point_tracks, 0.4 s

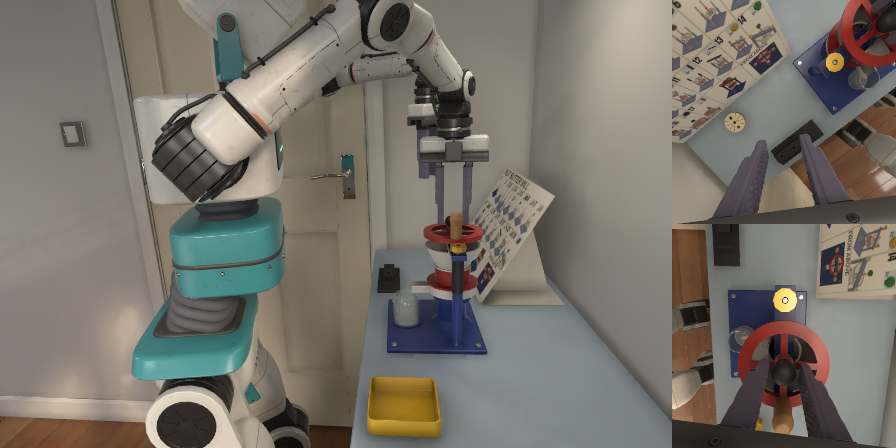R 241 -12 911, 6 96 27, 97 1 -26, 37. L 231 -130 1104, 6 96 27, -61 25 -75, 40. Base. Camera 495, -6 -96 -27
0: (452.8, 158.8, 0.879)
1: (437.8, 217.0, 0.918)
2: (466.4, 217.3, 0.903)
10: (427.6, 121.9, 1.072)
11: (422.0, 173.0, 1.082)
12: (433.0, 169.2, 1.127)
base: (0.000, 0.000, 0.000)

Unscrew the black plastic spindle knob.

0: (452.7, 158.8, 0.879)
1: (446.9, 217.1, 0.914)
2: (457.0, 217.2, 0.908)
10: (427.5, 121.8, 1.072)
11: (422.0, 172.9, 1.082)
12: (432.9, 169.1, 1.127)
